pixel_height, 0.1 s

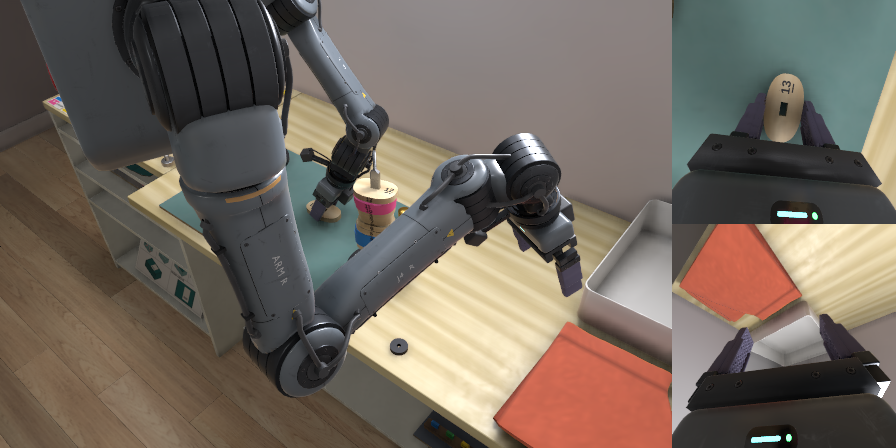R 268 661 648, 32 94 13, -37 0 93, 94. L -96 921 1123, -36 89 27, 60 0 80, 49. Base. Camera 948, -5 65 75, 100 7 0

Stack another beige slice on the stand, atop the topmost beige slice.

L323206028500500500460 B500500500
